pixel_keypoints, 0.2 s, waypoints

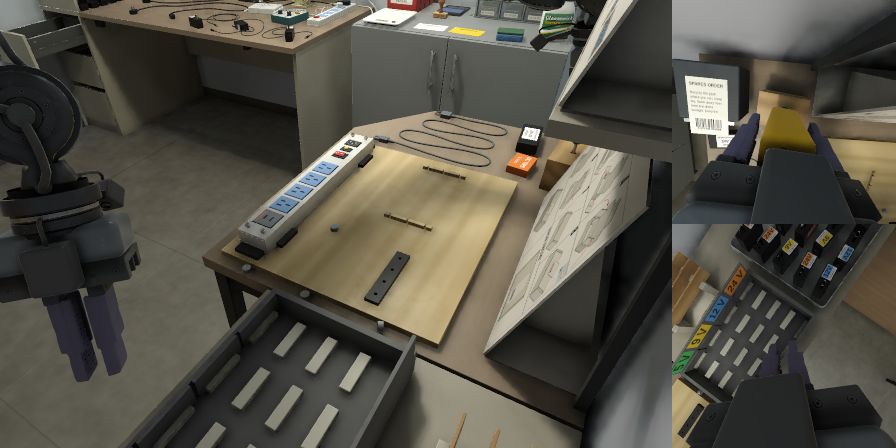R -208 118 393, 13 96 25, -97 18 -18, 14. L 470 -213 836, 19 83 52, -59 52 -62, 66. Base. Camera 531, -3 -78 -63

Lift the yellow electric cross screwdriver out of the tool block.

R227505500 L758232497749338513754324483 B500500500
